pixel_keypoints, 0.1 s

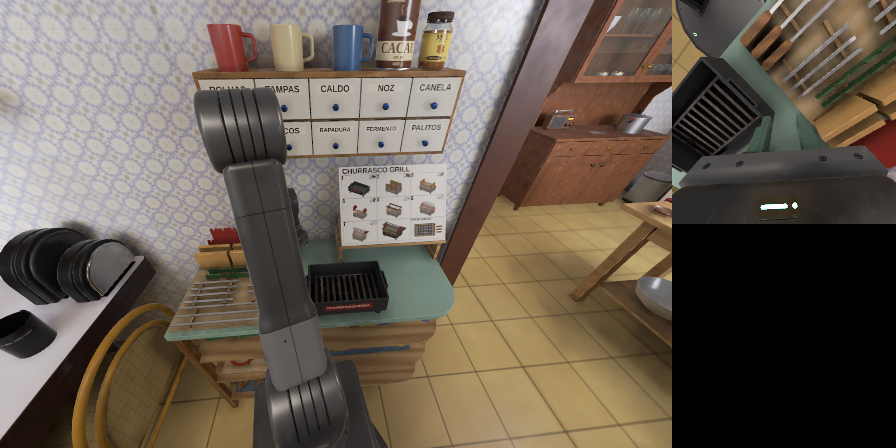R -148 113 808, 1 79 61, -86 -30 41, 35. Base. Camera 749, 0 -79 -61

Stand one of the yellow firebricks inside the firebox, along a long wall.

R450502521461546513449534526 B500500500
